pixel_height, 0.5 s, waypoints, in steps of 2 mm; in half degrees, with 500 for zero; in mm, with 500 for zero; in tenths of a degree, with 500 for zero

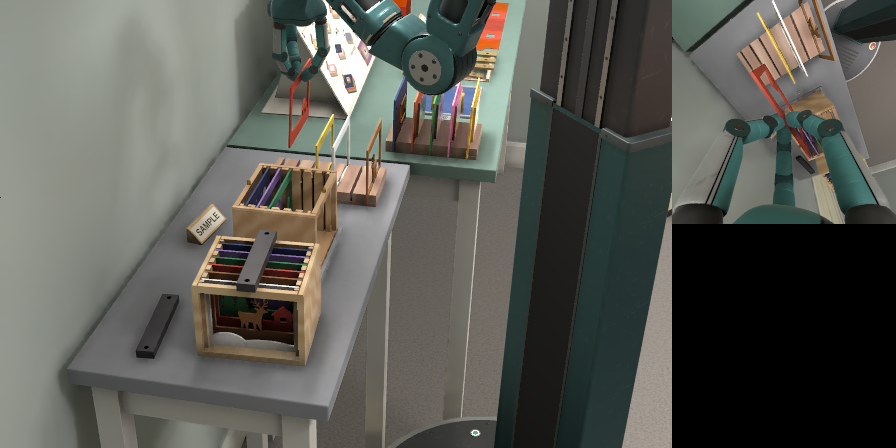R -64 620 1556, 1 100 0, 30 0 -95, 0, tips 0 -7 151, 9 5 153, -6 3 151. Base. Camera 1673, 0 51 86, 100 0 0

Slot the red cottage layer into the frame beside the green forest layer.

R287120520499500494504t500512493i480488487m516490488 B500500500
